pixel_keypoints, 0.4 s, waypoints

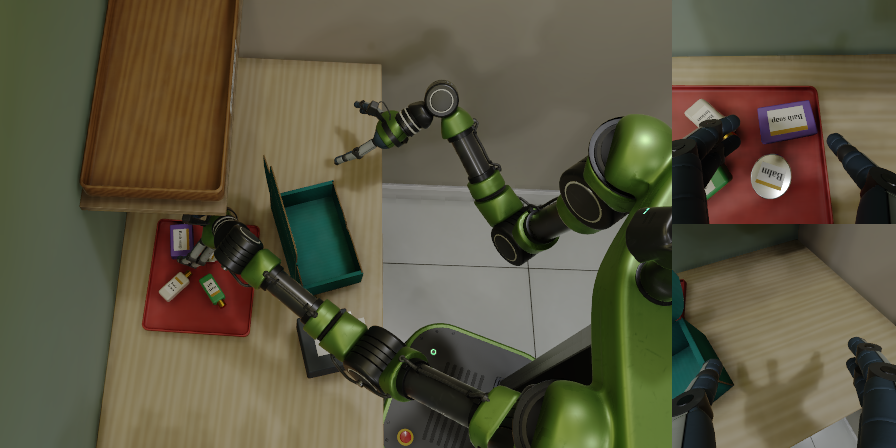R 36 -208 1692, -73 -1 68, 35 -86 36, 126, tips 0 -75 146, 12 74 147, -12 74 147. L -319 30 1637, -62 20 75, 16 -92 37, 91, tips 0 54 146, 12 -53 147, -12 -53 147. Base. Camera 2468, 6 -36 -93

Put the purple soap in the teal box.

R555358500 L372507524351487523340559522t500500500i500500500m500500500 B500500500
